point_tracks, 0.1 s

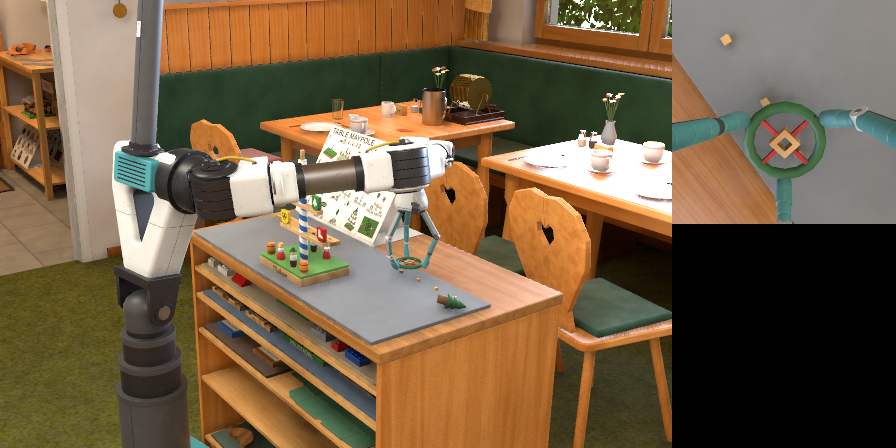R 190 98 2238, 0 95 32, -90 -14 42, 71, tips 0 -41 199, 37 21 199, -37 21 199. Base. Camera 1628, 0 -95 -32
0: (409.7, 216.8, 2.200)
1: (425.0, 263.6, 2.219)
2: (392.4, 258.0, 2.257)
3: (0.000, -0.041, 0.199)
4: (0.037, 0.021, 0.199)
5: (-0.037, 0.021, 0.199)
base: (0.000, 0.000, 0.000)

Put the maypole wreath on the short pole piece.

0: (407.4, 189.2, 2.178)
1: (419.8, 236.5, 2.200)
2: (392.8, 231.8, 2.234)
3: (0.000, -0.033, 0.198)
4: (0.025, 0.014, 0.198)
5: (-0.026, 0.015, 0.197)
